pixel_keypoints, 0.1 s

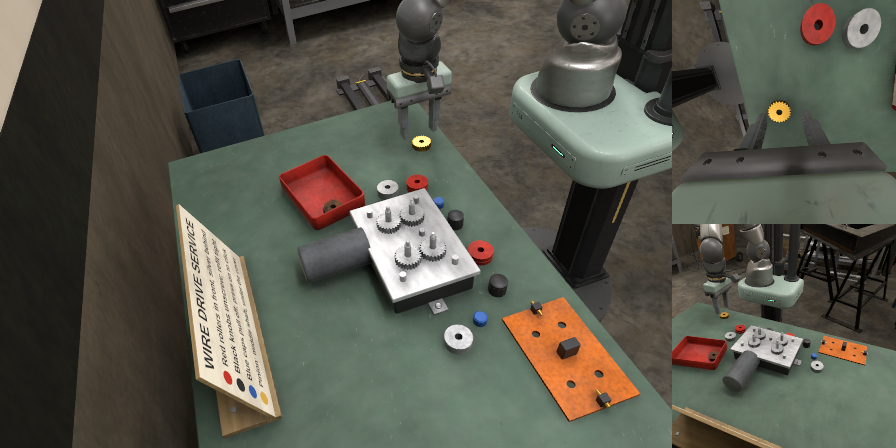R 165 -192 997, 11 69 71, -95 29 -13, 50. Camera 648, -12 -69 -71

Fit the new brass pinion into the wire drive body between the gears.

R584275508600349508568362508
